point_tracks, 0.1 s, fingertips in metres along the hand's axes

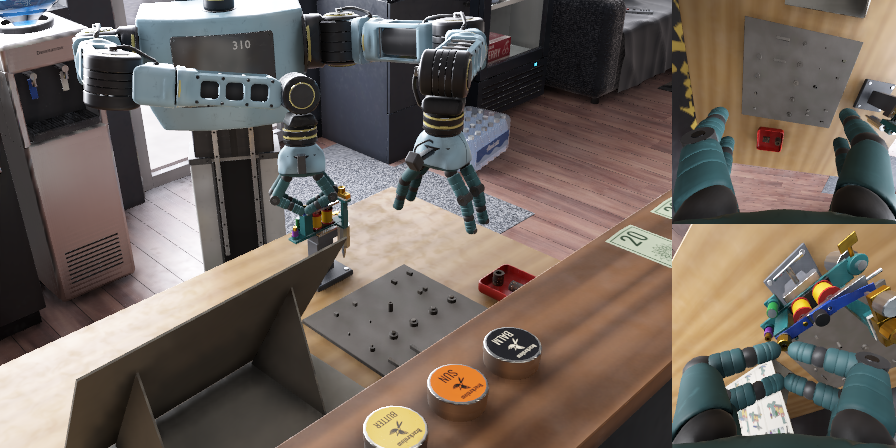R -56 -13 1382, 4 95 30, 100 -6 4, 5, tips 19 -10 108, 19 11 108, -19 7 109, -19 -7 109. L 163 -23 1210, 3 87 49, -79 -28 55, 112, tips 18 66 131, 19 -66 131, -19 -66 131, -19 66 131. Base. Camera 1639, -3 -87 -49
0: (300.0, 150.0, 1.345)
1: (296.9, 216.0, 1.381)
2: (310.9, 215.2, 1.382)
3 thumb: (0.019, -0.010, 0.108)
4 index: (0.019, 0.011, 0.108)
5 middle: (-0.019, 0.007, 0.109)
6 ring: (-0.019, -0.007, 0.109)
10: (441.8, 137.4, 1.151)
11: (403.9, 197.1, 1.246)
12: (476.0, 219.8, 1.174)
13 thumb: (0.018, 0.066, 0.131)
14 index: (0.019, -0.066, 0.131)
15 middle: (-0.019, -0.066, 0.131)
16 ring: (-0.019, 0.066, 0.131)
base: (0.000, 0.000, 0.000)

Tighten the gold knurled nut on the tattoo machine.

0: (300.6, 150.7, 1.346)
1: (296.0, 216.0, 1.384)
2: (306.9, 216.5, 1.382)
3 thumb: (0.019, -0.007, 0.108)
4 index: (0.019, 0.007, 0.106)
5 middle: (-0.019, 0.005, 0.106)
6 ring: (-0.019, -0.005, 0.106)
10: (441.9, 137.4, 1.151)
11: (403.9, 197.1, 1.246)
12: (476.0, 219.9, 1.174)
